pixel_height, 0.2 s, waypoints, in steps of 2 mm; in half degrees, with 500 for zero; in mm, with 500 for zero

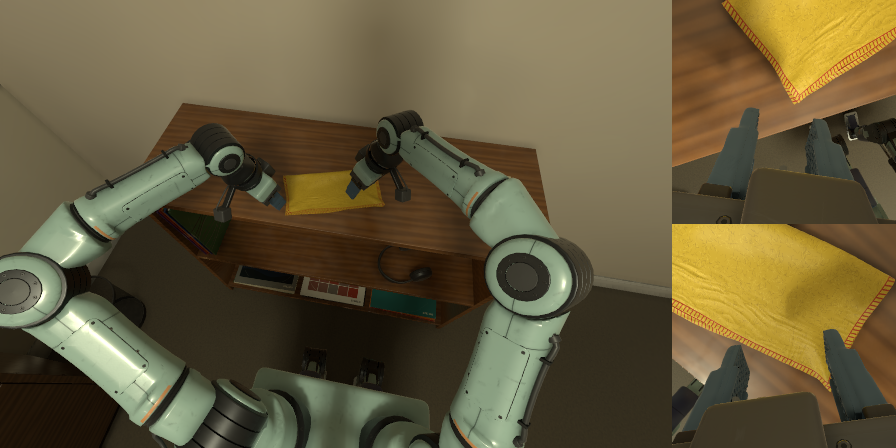R 63 583 432, -22 95 21, 74 2 67, 60. L -149 569 385, 18 96 23, 78 0 -63, 39. Camera 1533, 0 87 48, 100 0 0

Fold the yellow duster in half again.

R353187476496523497504 L260200488499500500500
